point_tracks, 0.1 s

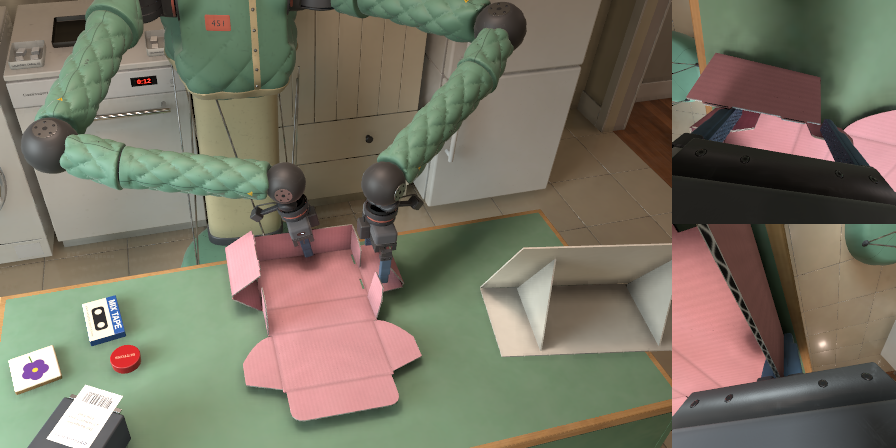R -66 61 1567, 20 71 68, -22 -64 74, 3. L 88 76 1478, -3 75 66, 21 65 -73, 110. Base. Camera 1092, 3 -75 -66
0: (294.1, 212.0, 1.485)
1: (307.4, 252.3, 1.558)
2: (305.6, 245.8, 1.575)
10: (379.2, 216.2, 1.398)
11: (382.9, 278.5, 1.430)
12: (368.0, 237.9, 1.525)
base: (0.000, 0.000, 0.000)

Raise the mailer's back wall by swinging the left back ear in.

0: (294.2, 213.1, 1.486)
1: (306.9, 252.9, 1.561)
2: (305.2, 247.1, 1.575)
10: (368.7, 218.6, 1.396)
11: (372.7, 281.0, 1.428)
12: (358.4, 240.3, 1.522)
